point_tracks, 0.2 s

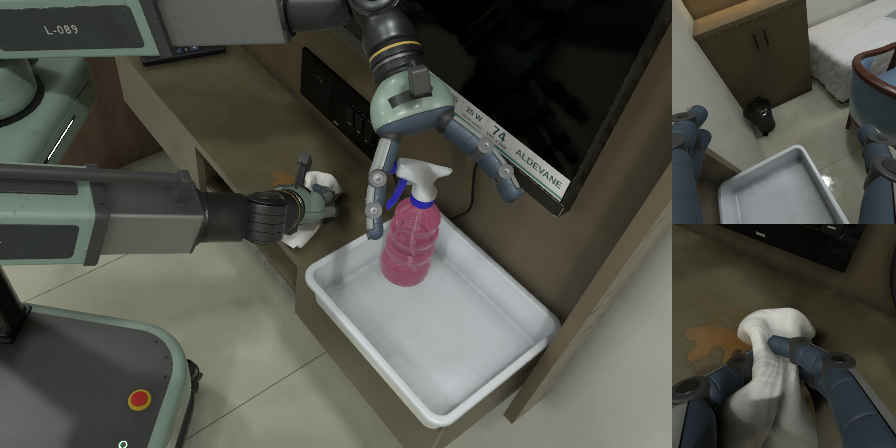R -32 -50 1112, 28 -17 94, 94 24 -24, 6, tips 0 -22 143, 12 -6 143, -12 8 142. L 112 -19 674, 27 95 -15, -96 27 0, 126, tips 0 75 145, 12 -74 147, -12 -74 147. Camera 1561, 8 -65 -76
0: (292.9, 204.3, 0.998)
1: (309.7, 192.8, 1.115)
2: (323.5, 196.2, 1.109)
3: (0.000, -0.022, 0.143)
4: (0.012, -0.006, 0.143)
5: (-0.012, 0.008, 0.142)
10: (408.4, 100.4, 0.692)
11: (374.3, 224.3, 0.674)
12: (507.6, 186.6, 0.675)
13: (0.000, 0.075, 0.145)
14: (0.012, -0.074, 0.147)
15: (-0.012, -0.074, 0.147)

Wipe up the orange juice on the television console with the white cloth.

0: (300.3, 199.3, 1.008)
1: (318.0, 189.2, 1.124)
2: (328.6, 191.8, 1.119)
3: (0.000, -0.005, 0.136)
4: (0.012, -0.018, 0.136)
5: (-0.012, 0.004, 0.140)
10: (408.6, 100.4, 0.693)
11: (374.5, 224.2, 0.674)
12: (507.8, 186.6, 0.675)
